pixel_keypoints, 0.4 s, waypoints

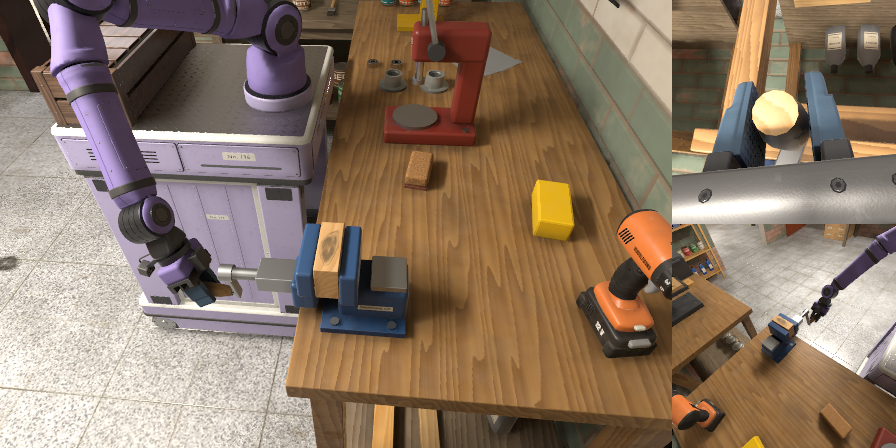R -255 137 917, 47 77 44, 11 -54 83, 30. Camera 1584, -2 -72 -69

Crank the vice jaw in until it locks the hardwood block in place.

R339506516372583518379562512
